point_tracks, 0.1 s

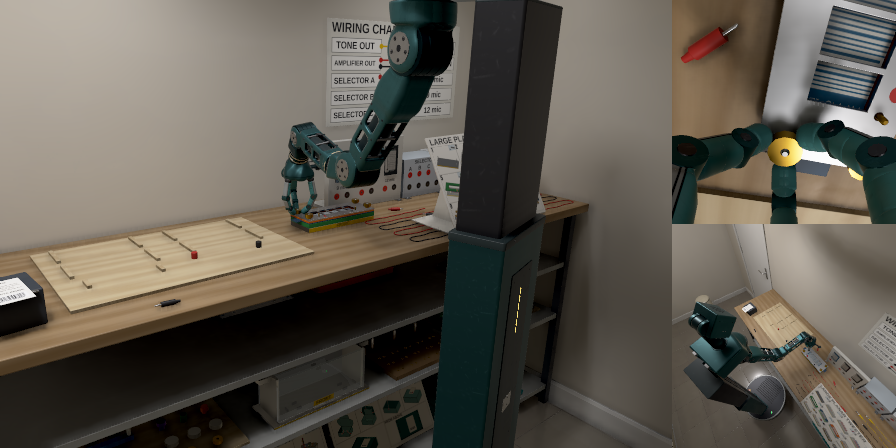R -116 -47 1669, -2 95 30, 33 29 -90, 22, tips 0 -19 153, 16 10 153, -17 10 154. Base. Camera 503, 2 -96 -29
0: (296.7, 168.5, 1.634)
1: (294.9, 205.8, 1.688)
2: (298.6, 209.3, 1.651)
3: (0.000, -0.019, 0.153)
4: (0.016, 0.010, 0.153)
5: (-0.017, 0.010, 0.154)
base: (0.000, 0.000, 0.000)

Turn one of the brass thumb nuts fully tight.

0: (296.9, 168.8, 1.634)
1: (295.7, 206.8, 1.681)
2: (298.0, 209.0, 1.658)
3: (0.000, -0.012, 0.149)
4: (0.008, 0.005, 0.148)
5: (-0.007, 0.004, 0.147)
